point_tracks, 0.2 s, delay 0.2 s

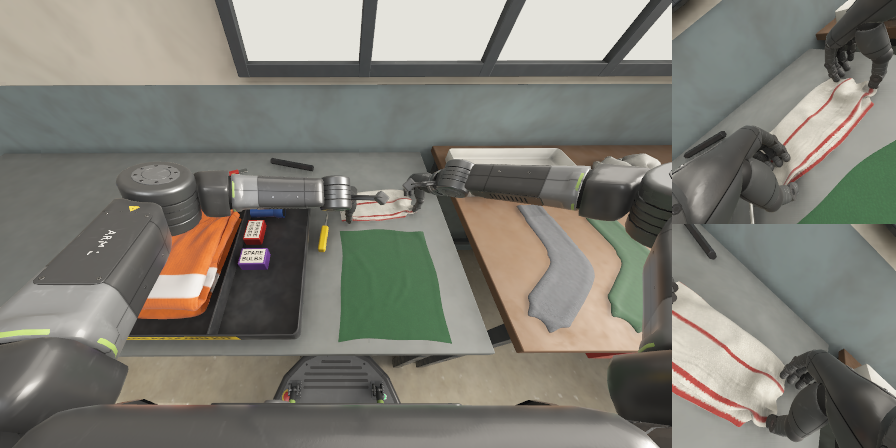R 247 -76 733, -1 57 82, -13 -82 56, 54, tips 15 14 125, 21 83 127, 4 83 126, -13 81 123, -29 83 111. L 45 -30 699, 9 60 80, -14 80 -59, 30, tips 15 -24 125, 21 -69 125, 4 -69 126, -12 -69 122, -27 -71 109. Base. Head 0 50. Camera 558, 0 -60 -80
0: (422.7, 171.9, 0.634)
1: (414.4, 208.5, 0.712)
2: (407.0, 191.3, 0.754)
3: (0.015, 0.014, 0.125)
4: (0.021, 0.083, 0.127)
5: (0.004, 0.083, 0.126)
6: (-0.013, 0.081, 0.123)
7: (-0.029, 0.083, 0.111)
10: (347.8, 185.1, 0.604)
11: (348.6, 219.6, 0.685)
12: (350.3, 207.2, 0.714)
13: (0.015, -0.024, 0.125)
14: (0.021, -0.069, 0.125)
15: (0.004, -0.069, 0.126)
16: (-0.012, -0.069, 0.122)
17: (-0.027, -0.071, 0.109)
base: (0.000, 0.000, 0.000)
head: (0.002, 0.874)

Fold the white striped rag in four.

0: (422.5, 173.1, 0.637)
1: (415.8, 212.9, 0.707)
2: (405.7, 189.3, 0.765)
3: (0.015, -0.005, 0.123)
4: (0.021, 0.093, 0.125)
5: (0.004, 0.092, 0.125)
6: (-0.013, 0.093, 0.122)
7: (-0.028, 0.094, 0.107)
10: (347.6, 185.9, 0.607)
11: (348.4, 220.5, 0.687)
12: (350.1, 207.8, 0.717)
14: (0.021, -0.070, 0.126)
15: (0.004, -0.071, 0.127)
16: (-0.012, -0.070, 0.122)
17: (-0.027, -0.072, 0.109)
